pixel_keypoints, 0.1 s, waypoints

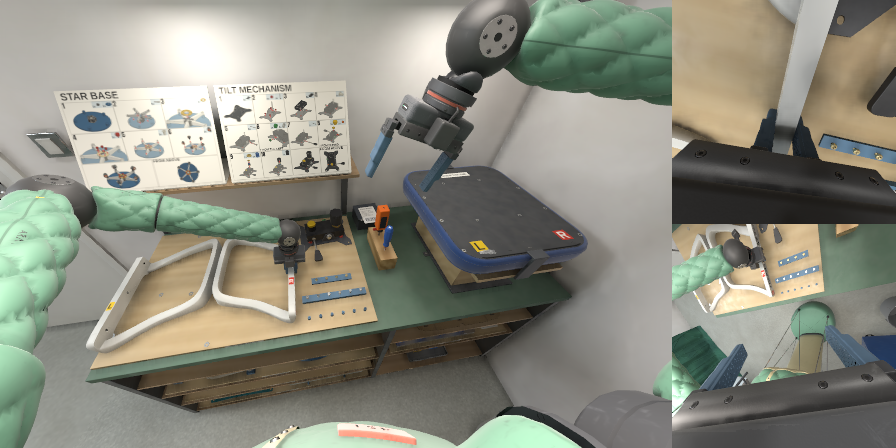R 118 -87 412, -34 71 61, 93 16 32, 110. L -176 181 883, -7 73 68, 98 -6 16, 22. Base. Head -6 43. Camera 1532, 0 -73 -69

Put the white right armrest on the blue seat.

R603330500542420517582437486 L454526465458557466453559470 B500500500 E498499
